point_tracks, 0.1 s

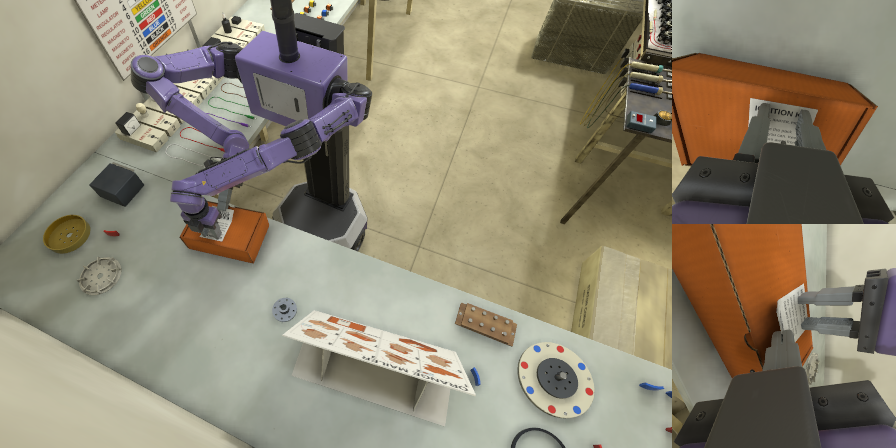R -368 -55 1228, -19 98 -1, -15 -4 -99, 0. L -391 27 1186, 3 52 85, -97 -19 15, 33. Base. Camera 1105, -3 -52 -85
0: (229.0, 169.9, 1.230)
1: (223.1, 206.4, 1.238)
2: (220.3, 205.8, 1.218)
10: (197.4, 210.6, 1.084)
11: (202.6, 230.1, 1.190)
12: (218.2, 233.4, 1.182)
base: (0.000, 0.000, 0.000)

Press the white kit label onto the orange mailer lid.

0: (229.0, 169.5, 1.227)
1: (224.1, 206.2, 1.243)
2: (219.5, 205.4, 1.210)
10: (198.0, 211.8, 1.088)
11: (203.1, 231.0, 1.194)
12: (218.7, 234.3, 1.186)
